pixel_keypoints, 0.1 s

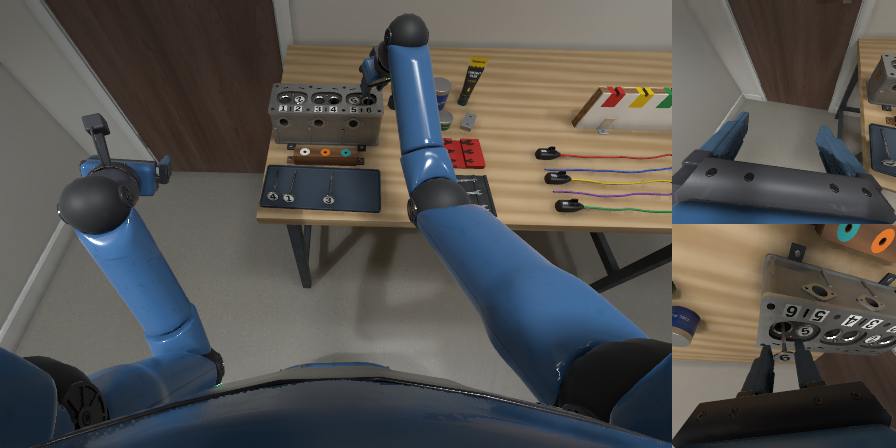R 90 -347 801, -17 -3 98, -93 34 -15, 30. L -379 -117 603, -31 -41 86, 94 0 34, 94. Camera 671, 0 -51 -86

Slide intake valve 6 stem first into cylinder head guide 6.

R549269518537299513530303518 L284435502334410501265404501
